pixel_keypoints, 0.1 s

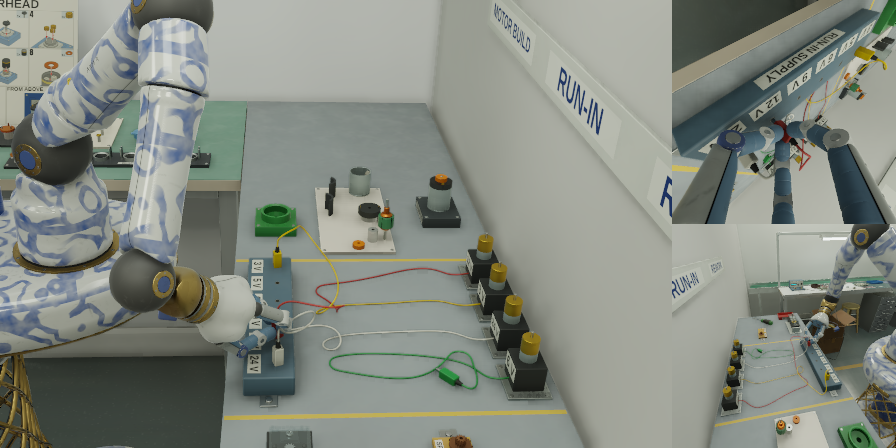R -88 141 1126, 53 31 79, 47 -88 3, 8, tips 0 -9 144, 13 5 145, -12 5 145. Base. Camera 734, 4 -88 -48

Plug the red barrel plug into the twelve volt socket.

R381624501432662501440644501t500504498i491497496m509497496
